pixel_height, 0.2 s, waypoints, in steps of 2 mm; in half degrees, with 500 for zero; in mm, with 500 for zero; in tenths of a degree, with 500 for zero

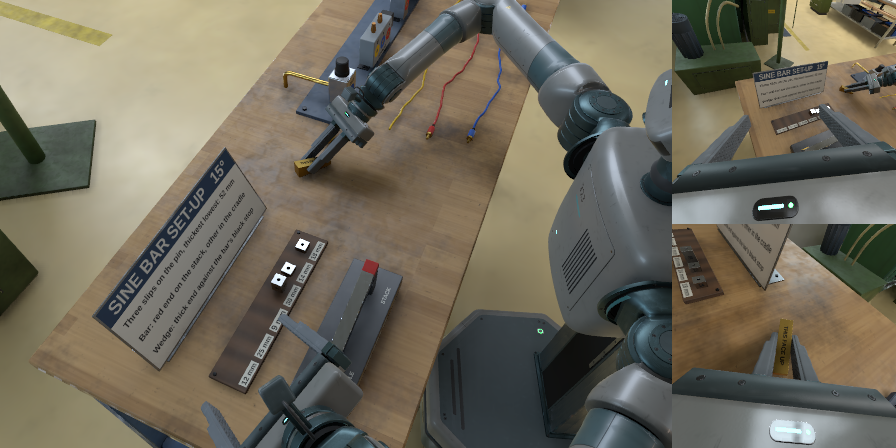R -64 954 868, -68 63 -38, -49 0 87, 24. L -104 631 235, -48 60 63, 65 -24 72, 128. Base. Camera 1834, 0 81 58, 100 0 0

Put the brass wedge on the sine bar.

R308152460500500501476 L251367602
